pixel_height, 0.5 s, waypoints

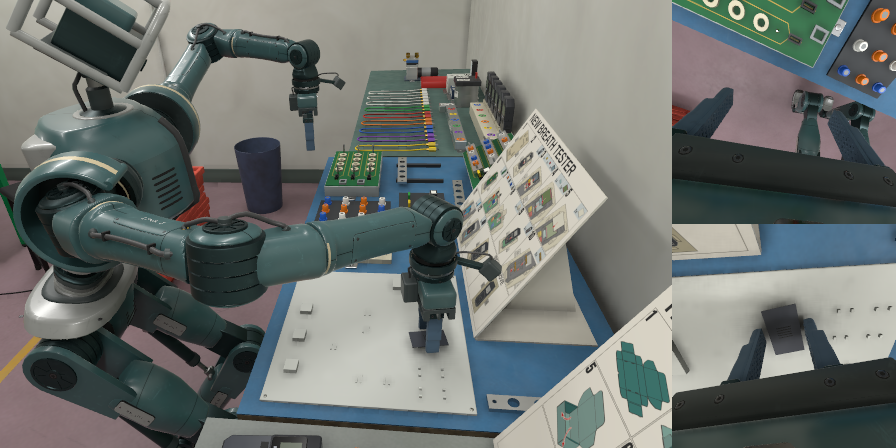R 125 547 605, 0 100 0, 5 0 -100, 45. L -86 421 1221, 0 100 0, 6 0 -100, 110. Base. Camera 567, -2 49 87, 100 5 0

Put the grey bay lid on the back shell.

R428332020500500500488 B500500500
